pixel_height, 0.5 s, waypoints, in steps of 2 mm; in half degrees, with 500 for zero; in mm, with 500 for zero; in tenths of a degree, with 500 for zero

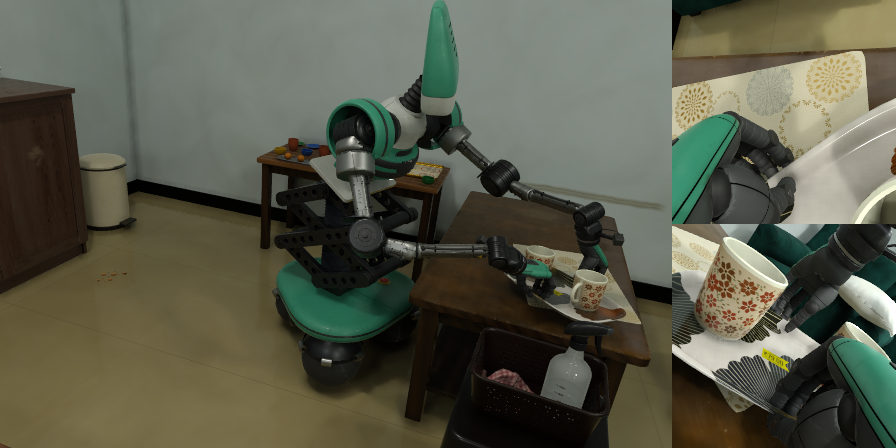R 593 663 1230, 32 94 13, 88 -34 32, 2, tips 16 38 122, 21 53 122, 4 55 122, -12 57 121, -28 59 109. L 760 666 1294, -30 95 -10, -89 -32 -33, 0, tips 16 -48 119, 24 -61 125, 4 -62 124, -13 -63 122, -28 -61 110. Base. Camera 1183, 3 38 93, 100 -8 0

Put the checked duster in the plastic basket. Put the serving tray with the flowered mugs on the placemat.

R537277261500523500498t505533482i500491496m500498499r500500500l500501500 L588278260500523502500t502488495i496523489m501513493r501507498l502502499
